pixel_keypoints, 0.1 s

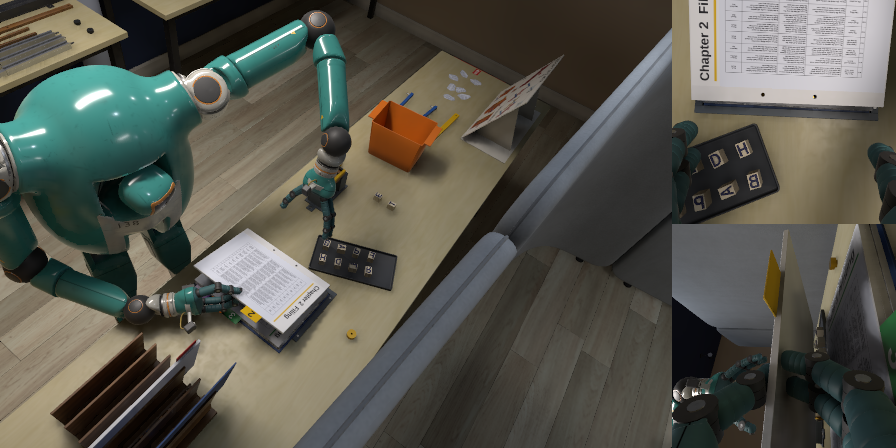R -252 176 1179, 98 -15 16, -3 63 77, 0, tips 0 -11 146, 12 5 145, -12 7 145. L -80 -15 1246, -35 78 52, -80 -53 27, 126, tips 0 75 145, 12 -74 147, -12 -74 147. Base. Camera 1152, 15 -60 -78

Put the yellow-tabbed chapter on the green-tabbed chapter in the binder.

R352614501400599499401607504t500533478i500483492m500475487 L484435500 B500500500
